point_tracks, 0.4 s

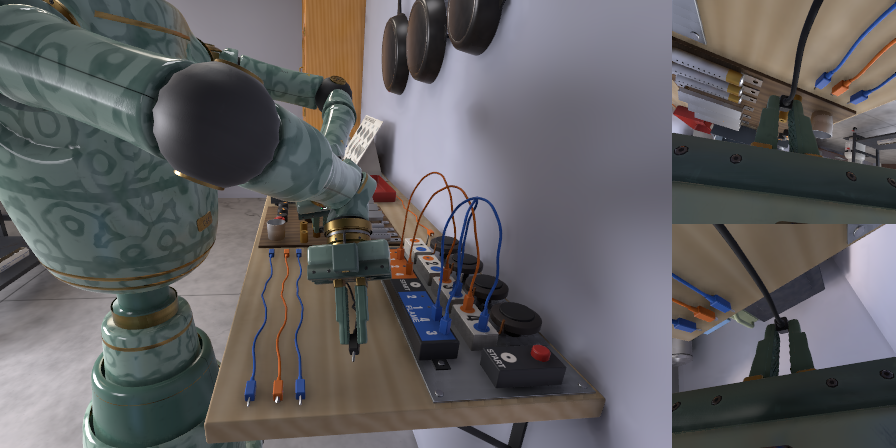R 23 146 487, 4 95 -32, 98 -10 -18, 12. L -35 5 870, -7 55 83, -97 16 -18, 12. Base. Camera 1214, 3 -94 -34
0: (347.9, 245.7, 0.525)
1: (340.7, 334.3, 0.489)
2: (364.5, 333.2, 0.484)
10: (321.8, 193.9, 0.769)
11: (313.3, 226.2, 0.867)
12: (326.5, 224.1, 0.873)
base: (0.000, 0.000, 0.000)

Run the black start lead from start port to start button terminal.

0: (379.9, 220.5, 0.488)
1: (380.9, 313.6, 0.475)
2: (395.9, 313.2, 0.467)
10: (330.5, 171.6, 0.745)
11: (325.8, 216.2, 0.826)
12: (334.1, 214.0, 0.831)
